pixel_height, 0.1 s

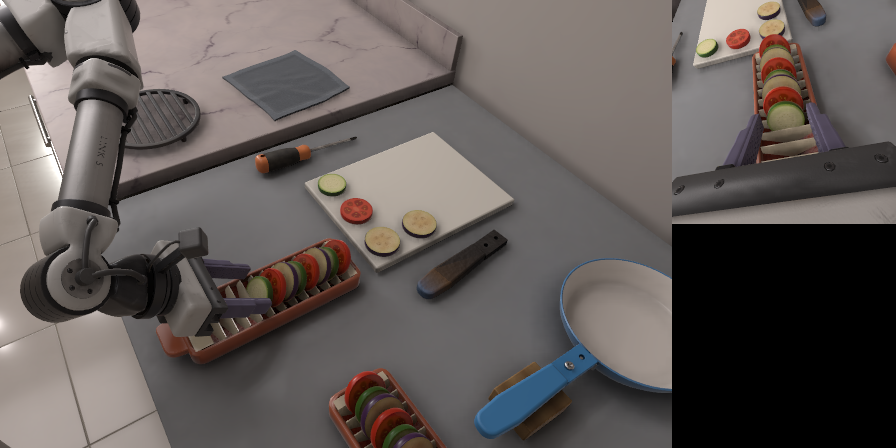R -95 539 375, 68 60 42, 53 0 -85, 52. Base. Camera 593, 2 74 67, 100 -3 0

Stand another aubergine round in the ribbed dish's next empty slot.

R245276082492500513509 B500500500
